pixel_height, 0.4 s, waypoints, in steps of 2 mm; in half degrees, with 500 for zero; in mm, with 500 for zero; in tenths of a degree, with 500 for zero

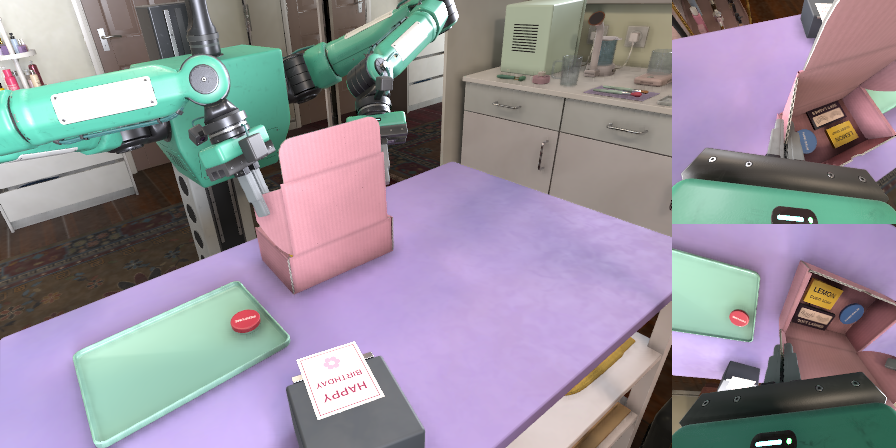R -144 318 630, 29 94 -18, 49 2 87, 2. L 58 339 756, 3 74 -67, -100 2 -3, 3. Base. Camera 1276, -4 49 87, 100 8 0

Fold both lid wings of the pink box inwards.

R268205477499535497502 L373179468496466500502 B500500500
